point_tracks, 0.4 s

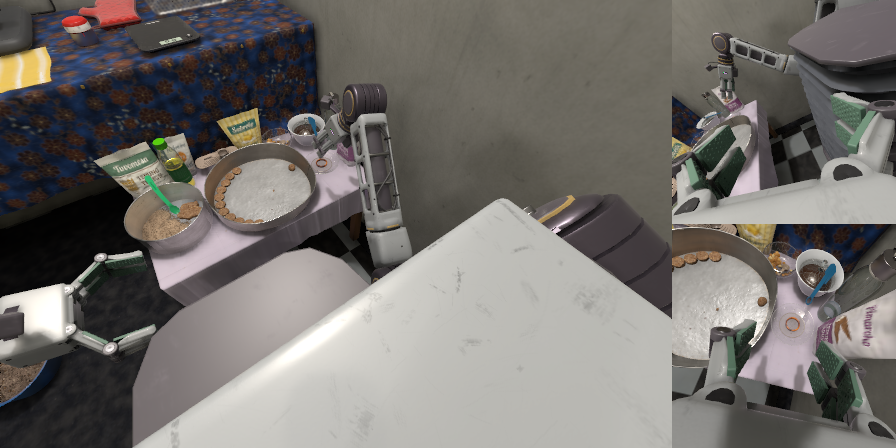R -14 -238 763, -32 8 94, 82 -47 32, 78. L -291 111 405, 81 -18 56, 46 79 -40, 112. Camera 678, 0 -57 -82
0: (344.6, 124.6, 0.649)
1: (316.1, 148.6, 0.747)
2: (343.6, 136.4, 0.778)
10: (39.0, 324.0, 0.338)
11: (157.3, 334.2, 0.378)
12: (143.4, 257.9, 0.432)

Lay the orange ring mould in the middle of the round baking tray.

0: (340.3, 131.8, 0.713)
1: (315.0, 150.1, 0.811)
2: (337.2, 140.4, 0.839)
10: (39.2, 324.2, 0.338)
11: (157.5, 334.3, 0.379)
12: (143.5, 258.0, 0.432)
